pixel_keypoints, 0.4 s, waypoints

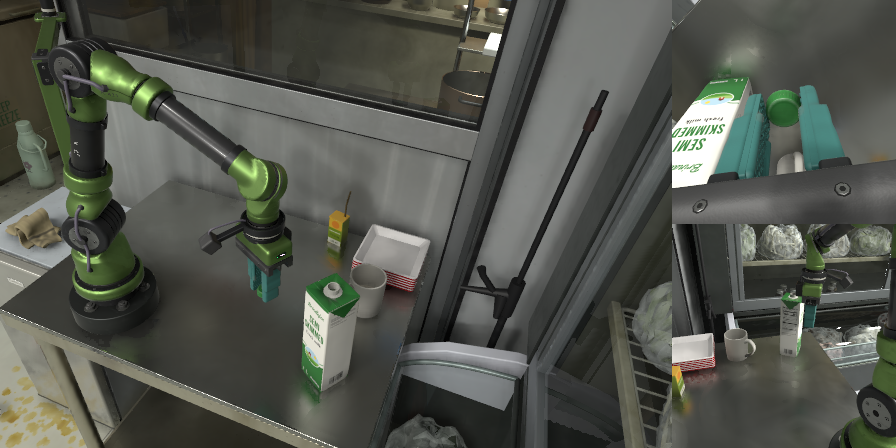R -125 110 818, -8 80 60, -66 -49 57, 26. Camera 782, 8 -80 -60

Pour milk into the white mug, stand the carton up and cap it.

R457472437467565455445557432
